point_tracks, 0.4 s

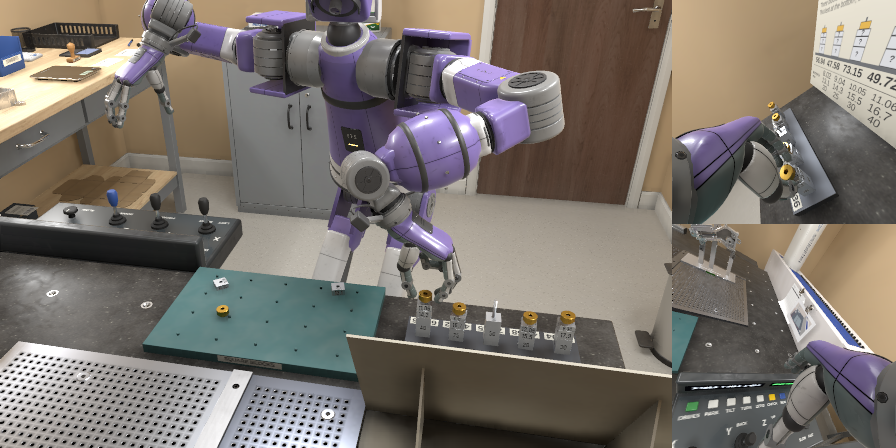R -403 -228 1294, 1 88 48, -73 34 -59, 96, tips 15 -12 123, 21 106 124, 4 106 125, -13 107 122. L 146 110 1004, 1 88 48, -99 -6 14, 27, tips 15 -26 124, 24 -68 125, 7 -68 125, -10 -40 66. Camera 695, -1 -87 -48
0: (133.5, 57.0, 1.237)
1: (167.9, 108.2, 1.329)
2: (117.2, 121.0, 1.260)
3: (0.015, -0.012, 0.123)
4: (0.021, 0.106, 0.124)
5: (0.004, 0.106, 0.125)
6: (-0.013, 0.107, 0.122)
10: (429.3, 226.3, 0.946)
11: (410.2, 289.5, 1.007)
12: (439.3, 291.8, 1.001)
13: (0.015, -0.026, 0.124)
14: (0.024, -0.068, 0.125)
15: (0.007, -0.068, 0.125)
16: (-0.010, -0.040, 0.066)

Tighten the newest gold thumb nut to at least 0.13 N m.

0: (133.5, 57.0, 1.237)
1: (167.8, 108.3, 1.329)
2: (117.2, 121.0, 1.260)
10: (429.8, 227.0, 0.947)
11: (415.0, 290.3, 1.008)
12: (435.4, 292.3, 1.002)
13: (0.015, -0.033, 0.124)
14: (0.024, -0.058, 0.126)
15: (0.007, -0.060, 0.125)
